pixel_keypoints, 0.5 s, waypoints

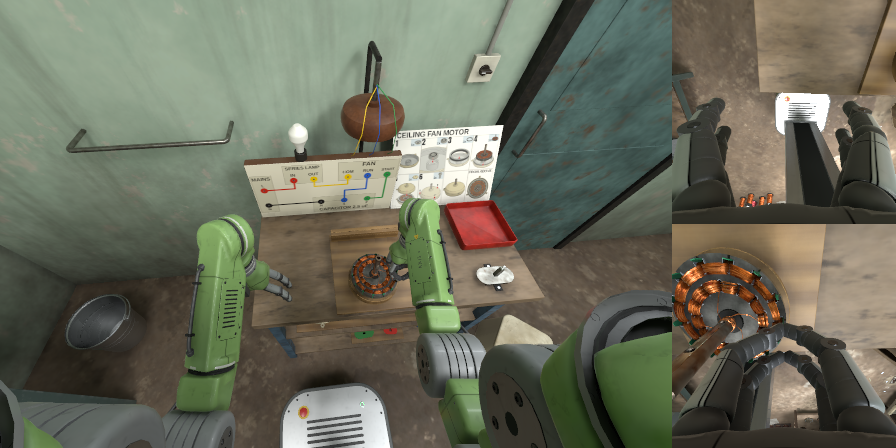R 196 146 799, 0 66 75, 100 -7 5, 0, tips 19 -4 146, 18 4 146, -18 6 147, -18 -6 147. L -196 179 667, 0 60 80, 99 -9 6, 126, tips 18 74 147, 18 -74 147, -18 -74 147, -18 74 147. Base. Camera 829, 0 -60 -80

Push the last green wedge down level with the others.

R569540514558574512565573512t500505498i500492497m500491496r500509496 L410571500
